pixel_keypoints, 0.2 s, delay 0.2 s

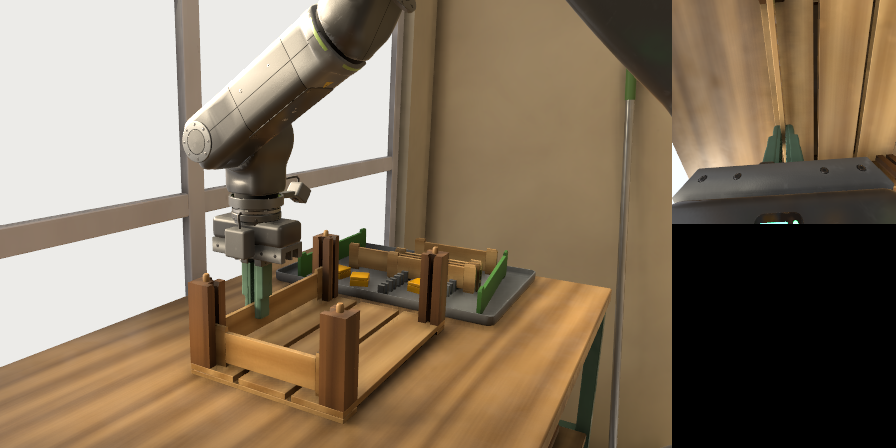R -104 110 776, -2 98 21, 86 13 -49, 5. Base. Camera 331, 2 -98 -22

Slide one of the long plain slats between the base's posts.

R420494500409621505433629495 B500500500
